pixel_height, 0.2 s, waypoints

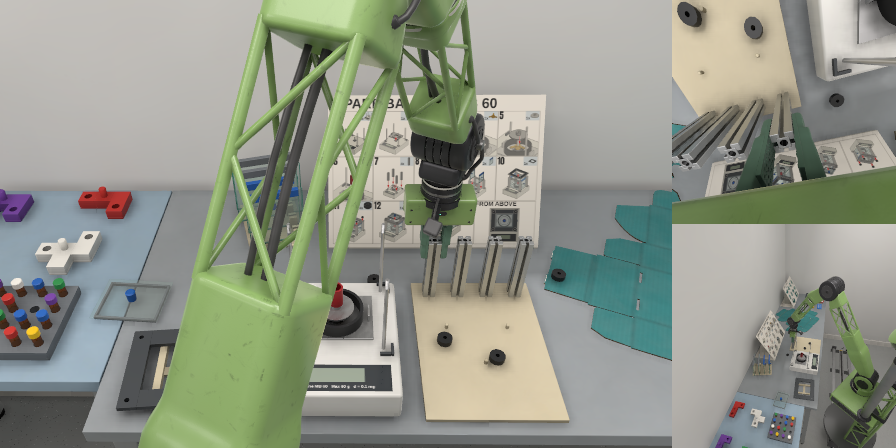R 160 712 772, 0 100 0, -100 0 2, 22. Base. Camera 814, -1 64 77, 100 1 0

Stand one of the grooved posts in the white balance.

R432252107500500500490
